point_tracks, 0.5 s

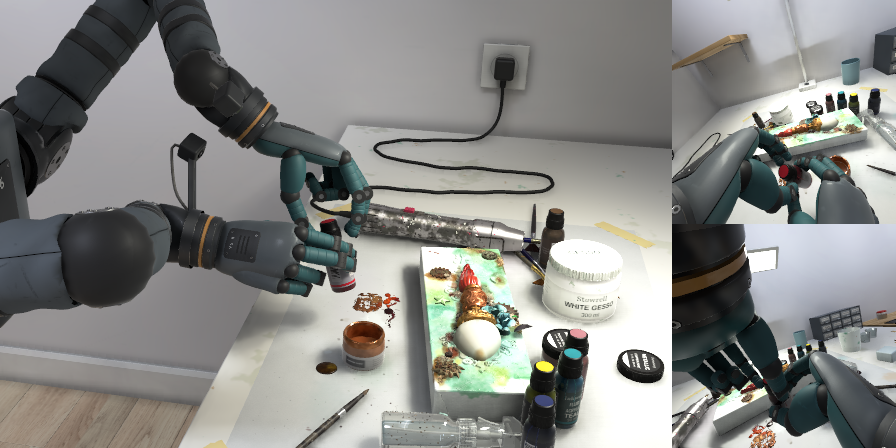R 2 39 963, 78 25 58, 60 1 -80, 20, tips 16 25 125, 22 60 125, 7 61 125, -10 43 56, -22 41 51. L -5 5 960, 20 96 18, -97 23 -13, 31, tips 15 -24 124, 24 -70 126, 6 -70 125, -10 -40 66, -21 -39 60. Camera 548, 1 -90 -44
0: (249.5, 232.1, 0.893)
1: (326.6, 256.5, 0.979)
2: (347.4, 257.9, 0.946)
3: (0.016, 0.025, 0.125)
4: (0.022, 0.060, 0.125)
5: (0.007, 0.061, 0.125)
6: (-0.010, 0.043, 0.056)
7: (-0.022, 0.041, 0.051)
10: (308.8, 124.7, 0.938)
11: (308.8, 232.8, 0.957)
12: (351.6, 222.8, 0.963)
13: (0.015, -0.024, 0.124)
14: (0.024, -0.070, 0.126)
15: (0.006, -0.070, 0.125)
16: (-0.010, -0.040, 0.066)
17: (-0.021, -0.039, 0.060)

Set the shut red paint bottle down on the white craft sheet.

0: (249.7, 232.1, 0.893)
1: (330.5, 256.7, 0.973)
2: (343.7, 257.6, 0.952)
3: (0.019, 0.061, 0.111)
4: (0.020, 0.043, 0.119)
5: (0.005, 0.044, 0.117)
7: (-0.021, 0.041, 0.052)
10: (309.0, 124.4, 0.938)
11: (313.4, 231.4, 0.957)
12: (347.6, 223.4, 0.963)
13: (0.015, -0.029, 0.124)
14: (0.024, -0.063, 0.125)
15: (0.006, -0.066, 0.125)
17: (-0.021, -0.039, 0.059)
